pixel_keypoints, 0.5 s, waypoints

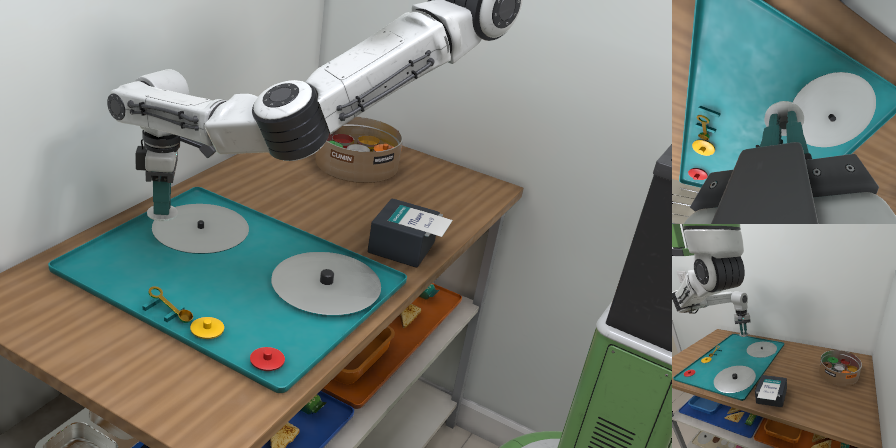R -327 -35 1554, -11 86 50, -7 -51 86, 12. Base. Camera 893, 10 -86 -50

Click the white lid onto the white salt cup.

R404341588401426587401417582 B500500500
